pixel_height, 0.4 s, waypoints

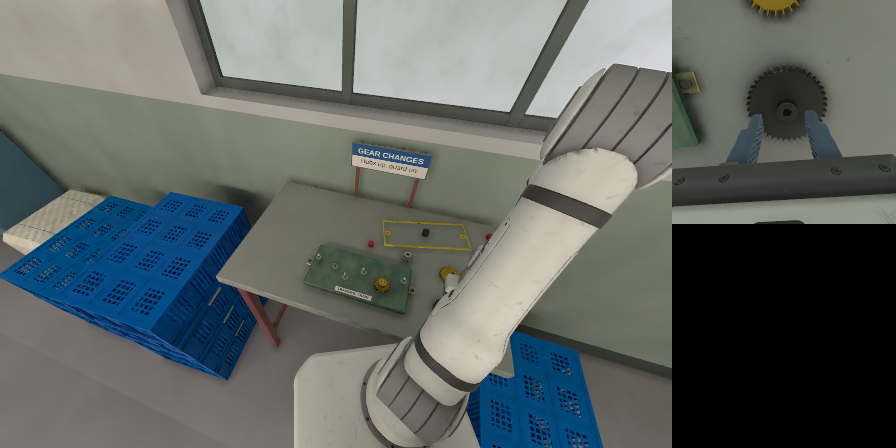R 346 696 308, 0 100 0, 95 0 -32, 44. Base. Camera 753, 0 74 67, 100 0 0

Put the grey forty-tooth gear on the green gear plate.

R451310029500500500500 B500500500
